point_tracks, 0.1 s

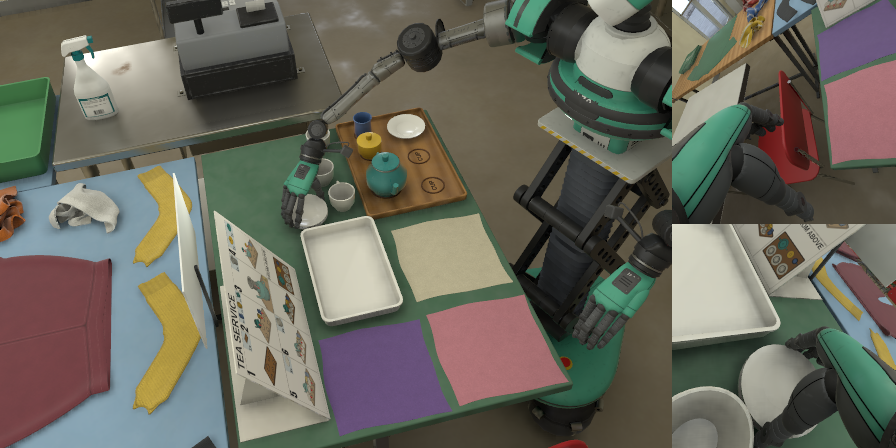R -74 -35 1755, 10 75 65, -56 58 -59, 96, tips 14 -15 122, 21 108 123, 4 110 124, -12 108 121, -27 101 104. L 504 181 1240, 8 68 73, 81 -46 35, 96, tips 15 12 123, 21 -106 124, 4 -106 125, -13 -107 122, -28 -104 102. Base. Camera 1282, -7 -68 -73
0: (301.8, 174.6, 1.676)
1: (320.0, 198.1, 1.789)
2: (294.8, 222.7, 1.721)
3: (0.014, -0.015, 0.122)
4: (0.021, 0.108, 0.123)
5: (0.004, 0.110, 0.124)
6: (-0.012, 0.108, 0.121)
7: (-0.027, 0.101, 0.104)
10: (614.3, 278.9, 1.153)
11: (619.5, 302.5, 1.261)
12: (578.7, 333.9, 1.220)
13: (0.015, 0.012, 0.123)
14: (0.021, -0.106, 0.124)
15: (0.004, -0.106, 0.125)
16: (-0.013, -0.107, 0.122)
17: (-0.028, -0.104, 0.102)
base: (0.000, 0.000, 0.000)

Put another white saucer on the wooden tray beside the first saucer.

0: (301.7, 173.6, 1.675)
1: (319.9, 197.2, 1.787)
2: (294.8, 221.7, 1.720)
3: (0.014, -0.003, 0.125)
4: (0.020, 0.108, 0.122)
5: (0.004, 0.106, 0.125)
6: (-0.012, 0.105, 0.122)
7: (-0.028, 0.103, 0.103)
10: (614.6, 278.8, 1.153)
11: (619.7, 302.3, 1.260)
12: (578.9, 333.7, 1.220)
